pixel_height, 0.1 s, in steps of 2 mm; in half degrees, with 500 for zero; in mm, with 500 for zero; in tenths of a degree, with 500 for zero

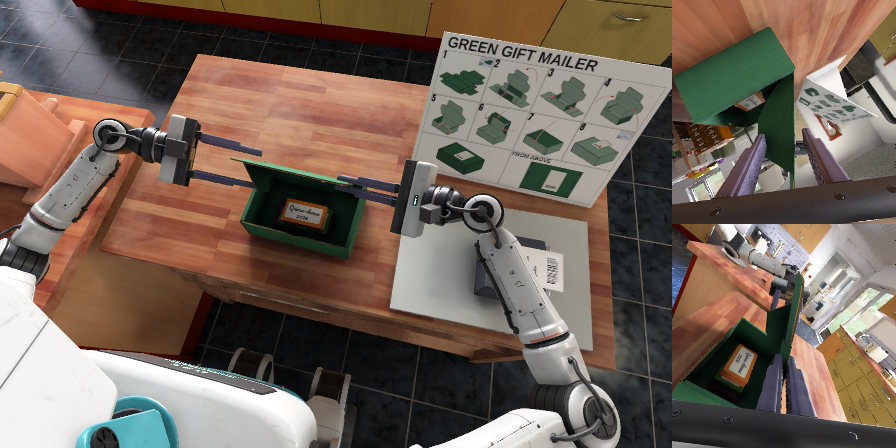R -17 609 339, -88 27 40, 22 -51 83, 6. L -202 616 383, 95 29 -12, 23 -37 90, 55. Base. Camera 1614, -5 92 38, 100 5 0

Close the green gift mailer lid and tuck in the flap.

R342191497518498496494 L252175493512500497499 B500500500
